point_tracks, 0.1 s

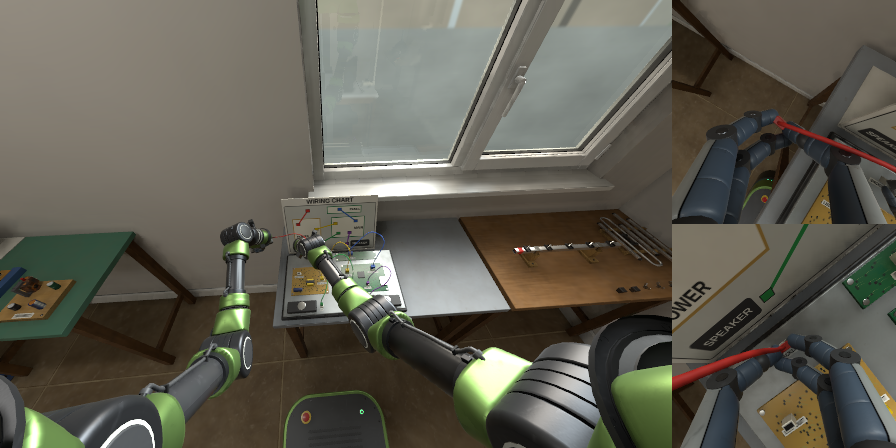R -112 140 1014, 15 39 91, 87 38 -30, 0, tips 0 -9 144, 12 12 146, -12 -5 141. L -321 100 950, -28 38 88, 86 -31 40, 0, tips 0 7 142, 12 -15 148, -12 4 141. Base. Camera 1668, 0 -67 -74
0: (302.9, 246.2, 0.905)
1: (308.4, 253.0, 1.017)
2: (312.1, 254.9, 1.011)
3: (0.000, -0.009, 0.144)
4: (0.012, 0.012, 0.146)
5: (-0.012, -0.005, 0.141)
10: (258.6, 237.5, 0.844)
11: (261.6, 245.7, 0.954)
12: (256.9, 247.3, 0.946)
13: (0.000, 0.007, 0.142)
14: (0.012, -0.015, 0.148)
15: (-0.012, 0.004, 0.141)
base: (0.000, 0.000, 0.000)

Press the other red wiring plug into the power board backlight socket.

0: (303.3, 247.2, 0.909)
1: (308.7, 254.0, 1.021)
2: (312.4, 255.9, 1.015)
3: (0.000, 0.012, 0.133)
4: (0.012, -0.022, 0.126)
5: (-0.012, -0.015, 0.134)
10: (258.6, 237.4, 0.844)
11: (261.6, 245.6, 0.954)
12: (257.0, 247.2, 0.946)
13: (0.000, -0.017, 0.128)
14: (0.012, 0.014, 0.134)
15: (-0.012, 0.015, 0.134)
